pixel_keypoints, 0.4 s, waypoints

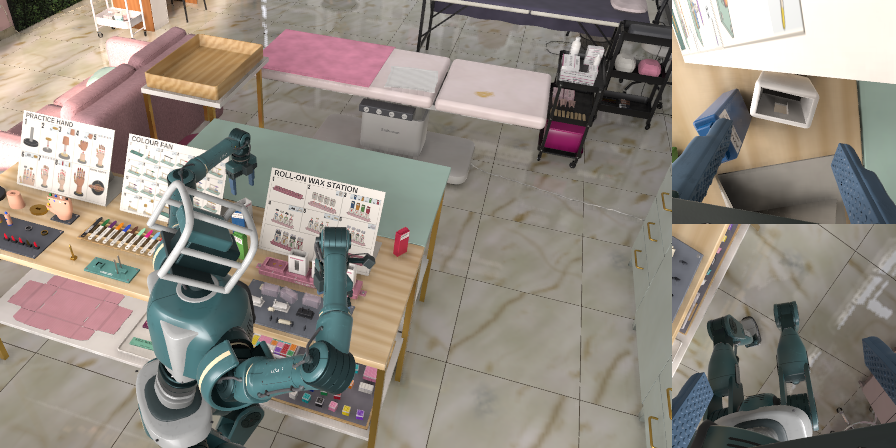R -9 198 1459, -4 77 63, 45 58 -68, 110. L -345 -138 2220, -5 77 64, 67 -45 59, 73. Base. Camera 1466, 4 -77 -63

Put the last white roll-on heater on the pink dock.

R497567500 L406428522417459520398475521 B500500500
